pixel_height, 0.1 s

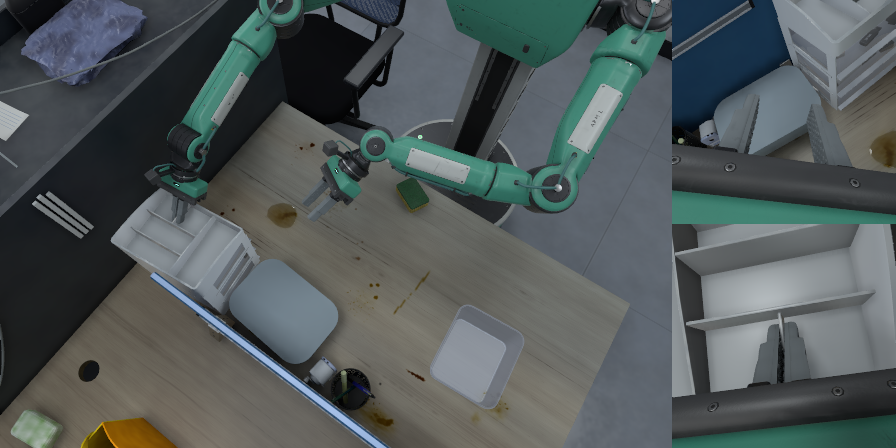R -419 1086 482, -30 79 -54, -87 0 49, 3. L -77 983 456, -71 52 -48, -29 41 86, 45. Camera 1311, -2 92 39, 100 2 0

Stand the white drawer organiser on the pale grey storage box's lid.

R177211226500505500497 L305208324502497505500
